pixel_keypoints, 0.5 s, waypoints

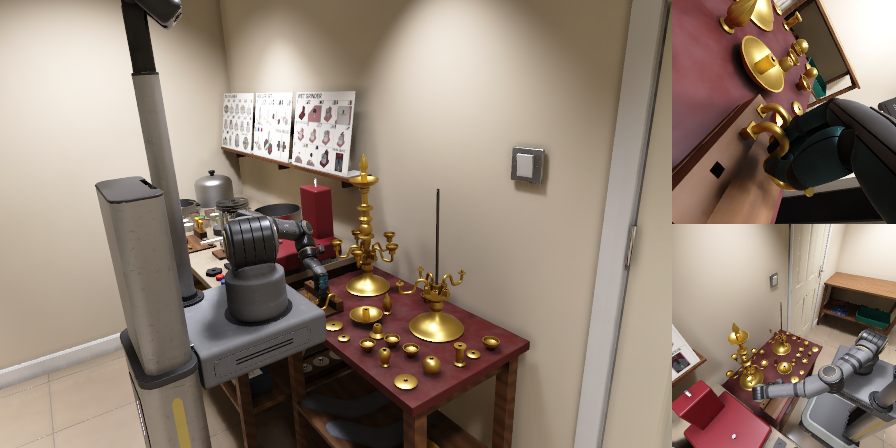R -54 222 1442, -3 99 11, 54 11 -83, 0, tips 13 34 103, 20 50 105, 5 44 104. Base. Camera 704, -6 -95 -31

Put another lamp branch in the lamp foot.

R483542497481596494483597500t501507497i500494498m500498499 B500500500
